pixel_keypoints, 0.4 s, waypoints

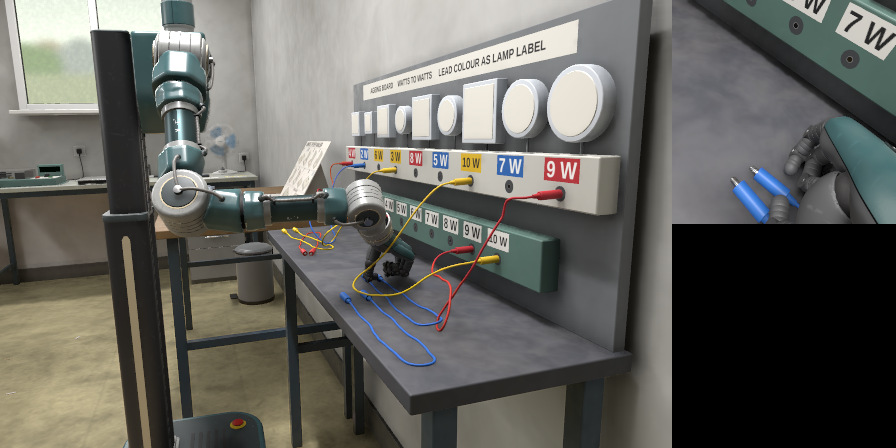R 95 119 1042, -16 89 42, 80 -13 59, 10, tips 17 29 107, 18 65 108, 6 44 74, -10 40 66, -22 39 59. Base. Camera 1085, -3 -98 -18

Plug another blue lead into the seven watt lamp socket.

R558512508540588506553583509t499500500i500501500m500500499r500500500l500500500 B500500500
